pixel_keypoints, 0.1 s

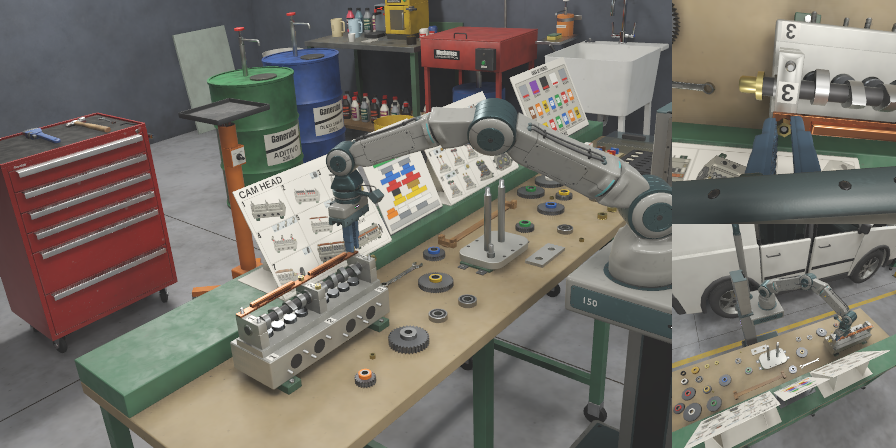R 40 52 1683, 9 91 39, -54 38 -75, 12. Base. Camera 906, -9 -91 -40

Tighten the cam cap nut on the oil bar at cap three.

R511463500518528495512532505 B500500500
